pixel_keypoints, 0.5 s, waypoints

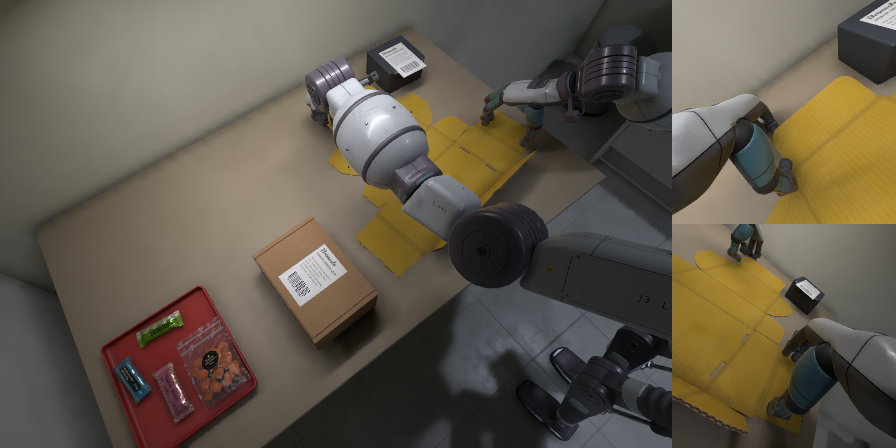R 429 -240 935, 4 46 89, -71 -61 35, 85, tips 21 5 153, 30 111 154, 6 111 154. L -12 -253 997, 17 53 83, 51 67 -54, 26, tips 24 -26 133, 25 -91 135, 9 -54 93. Base. Camera 776, -4 -45 -89

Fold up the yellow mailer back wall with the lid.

R685312524684383519647347523t500500499i500500500m500500500 L485305502500368500489352504t500500500i499500500m500500501 B500500500
